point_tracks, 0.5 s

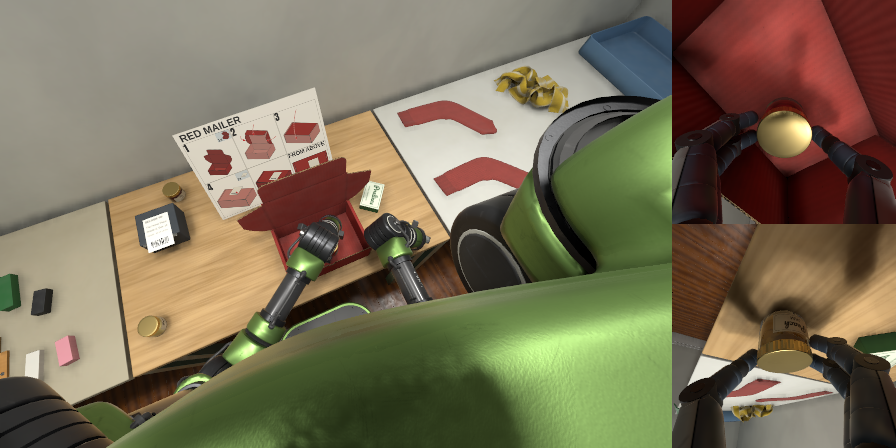R 229 21 903, 21 -12 97, -92 -37 15, 51, tips 0 -34 146, 12 35 147, -12 32 147. L -20 66 880, 0 39 92, 27 -89 37, 56, tips 0 37 145, 12 -36 146, -12 -36 146. Base. Camera 885, 0 -39 -92
0: (408.8, 235.6, 0.786)
1: (418.0, 233.7, 0.897)
2: (396.6, 225.4, 0.908)
3: (0.000, -0.034, 0.146)
4: (0.012, 0.035, 0.147)
5: (-0.012, 0.032, 0.147)
10: (327.6, 230.4, 0.769)
11: (332.0, 233.5, 0.894)
12: (325.0, 256.0, 0.866)
13: (0.000, 0.037, 0.145)
14: (0.012, -0.036, 0.146)
15: (-0.012, -0.036, 0.146)
base: (0.000, 0.000, 0.000)

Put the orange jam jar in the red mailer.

0: (408.8, 235.6, 0.786)
1: (415.3, 232.6, 0.899)
2: (399.3, 226.4, 0.907)
3: (0.000, -0.016, 0.141)
4: (0.012, 0.021, 0.144)
5: (-0.012, 0.019, 0.144)
10: (327.6, 230.4, 0.769)
11: (332.1, 233.1, 0.894)
12: (325.0, 256.2, 0.865)
13: (0.000, 0.038, 0.145)
14: (0.012, -0.036, 0.147)
